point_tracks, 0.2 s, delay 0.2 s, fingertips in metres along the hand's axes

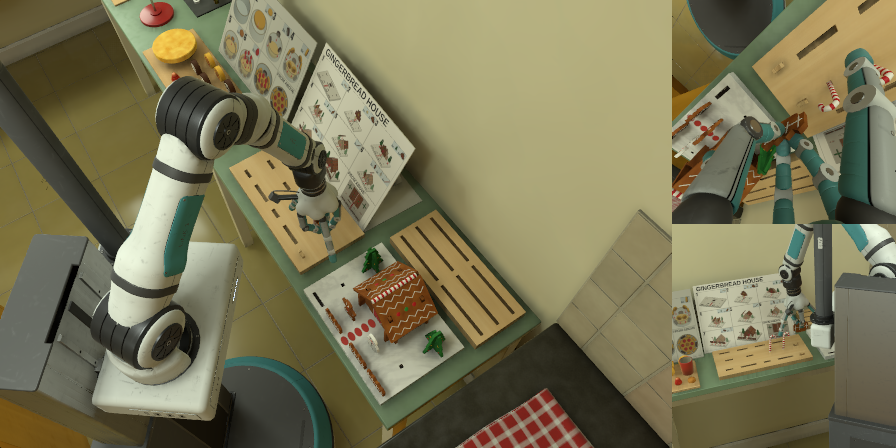R -31 6 1434, 13 59 79, 84 -49 23, 3, tips 0 -12 146, 99 -32 140, 6 6 148, -6 7 147, -94 -31 144. Base. Camera 1370, -6 -50 -86
0: (314.8, 194.6, 1.339)
1: (318.4, 228.0, 1.431)
2: (326.5, 223.3, 1.437)
3 thumb: (0.000, -0.012, 0.146)
4 index: (0.099, -0.032, 0.140)
5 middle: (0.006, 0.006, 0.148)
6 ring: (-0.006, 0.007, 0.147)
7 little: (-0.094, -0.031, 0.144)
base: (0.000, 0.000, 0.000)

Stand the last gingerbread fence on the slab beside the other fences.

0: (309.7, 239.3, 1.323)
1: (314.3, 269.9, 1.416)
2: (321.3, 265.7, 1.421)
3 thumb: (0.000, -0.003, 0.141)
4 index: (0.091, -0.029, 0.145)
5 middle: (-0.004, -0.004, 0.140)
6 ring: (0.005, -0.004, 0.137)
7 little: (-0.100, -0.033, 0.140)
